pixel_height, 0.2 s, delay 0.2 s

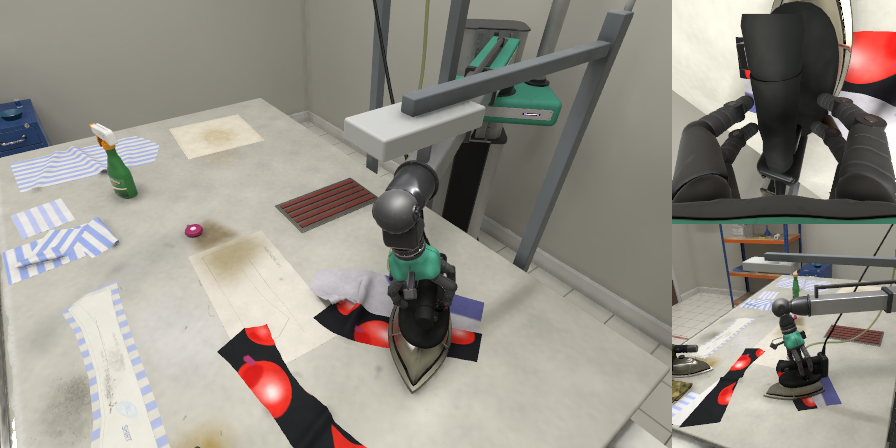R 186 613 556, 35 93 11, -92 32 21, 70, tips 19 -41 146, 18 45 147, -18 41 146, -18 -41 146. Camera 713, 0 61 79, 100 0 0

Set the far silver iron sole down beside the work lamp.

R425292103500499497499t500500500i500499500m500501500r500500501
